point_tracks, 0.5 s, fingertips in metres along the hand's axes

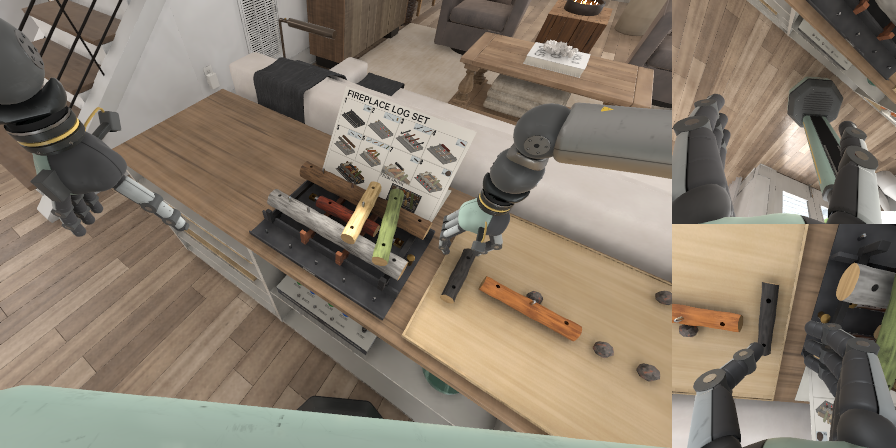R 292 50 665, -3 60 80, -93 -30 19, 47, tips 0 -33 145, 23 32 147, 0 32 147, -23 32 147. L -315 -7 444, 0 61 80, 100 6 -5, 126, tips 0 76 145, 23 -74 147, 0 -74 147, -23 -74 147. Base. Camera 731, 0 -60 -80
0: (485.1, 212.2, 0.569)
1: (477.1, 249.5, 0.659)
2: (447.3, 240.2, 0.672)
3 thumb: (0.000, -0.033, 0.145)
4 index: (0.023, 0.032, 0.147)
5 middle: (0.000, 0.032, 0.147)
6 ring: (-0.023, 0.032, 0.147)
10: (73.6, 156.7, 0.348)
11: (176.0, 221.5, 0.440)
12: (84.6, 215.4, 0.448)
13 thumb: (0.000, 0.076, 0.145)
14 index: (0.023, -0.074, 0.147)
15 middle: (0.000, -0.074, 0.147)
16 ring: (-0.023, -0.074, 0.147)
base: (0.000, 0.000, 0.000)

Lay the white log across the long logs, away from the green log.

0: (546.5, 249.6, 0.548)
1: (530.4, 283.9, 0.636)
2: (498.2, 272.4, 0.652)
10: (74.1, 156.6, 0.348)
11: (176.4, 221.4, 0.440)
12: (84.8, 215.2, 0.447)
